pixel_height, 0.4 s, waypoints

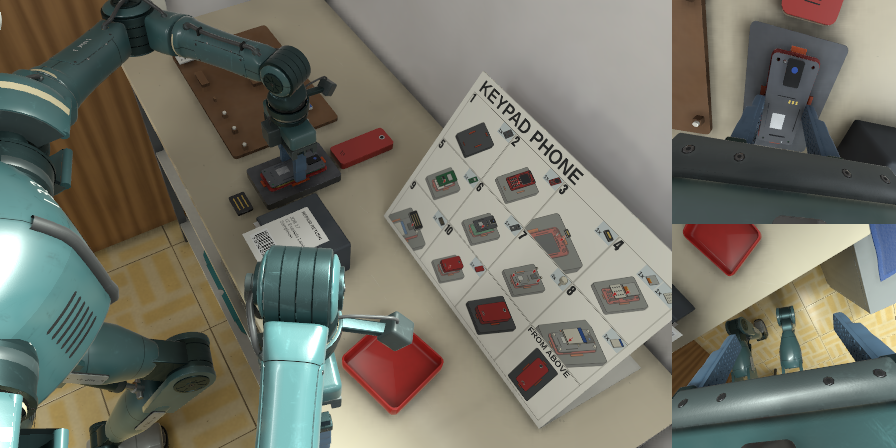R -27 621 248, 0 100 0, 21 0 -98, 110. L -75 805 735, 0 100 0, 48 0 -88, 45. Base. Camera 841, 0 80 60, 100 0 0

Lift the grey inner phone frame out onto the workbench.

L292160044500500500487
